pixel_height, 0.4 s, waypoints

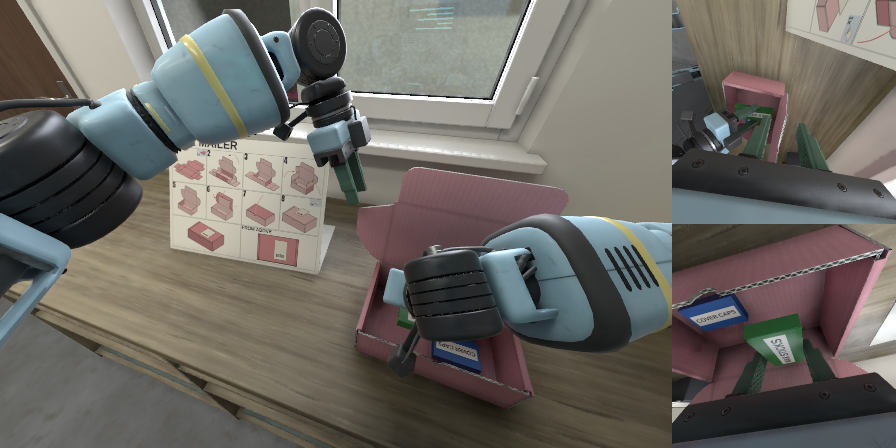R 144 358 228, 19 84 51, -94 -1 35, 50. L 36 206 347, 32 94 -12, 35 0 94, 36. Base. Camera 444, 0 63 78, 100 0 0

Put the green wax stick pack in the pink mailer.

R407314030507500498499 L356190237 B500500500
